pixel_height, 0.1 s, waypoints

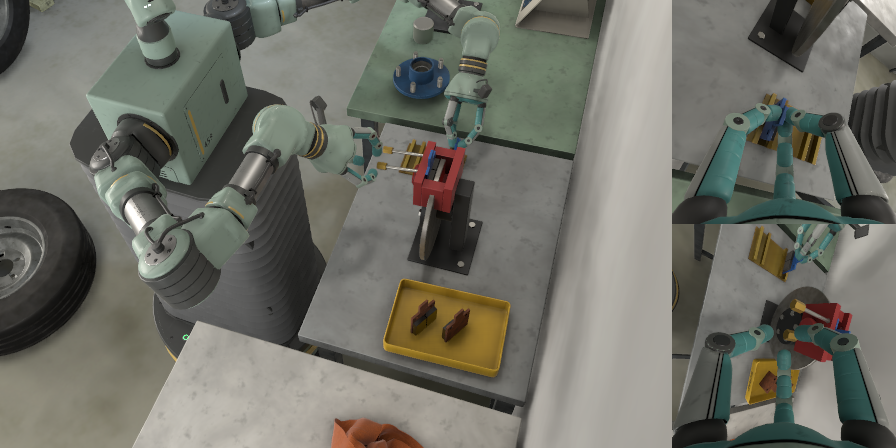R -12 967 821, 58 75 32, 78 -40 -48, 29, tips 0 -23 146, 19 12 146, -19 11 146. L 181 1133 1006, -25 68 -69, -67 -64 -38, 0, tips 0 7 145, 9 -6 146, -5 -1 145. Base. Camera 1217, -6 82 57, 100 7 0

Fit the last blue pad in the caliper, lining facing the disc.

R367160250501500500499t500500500i500500500m501500500 L455136099500500500536t500475482i465520468m532517469 B500500500
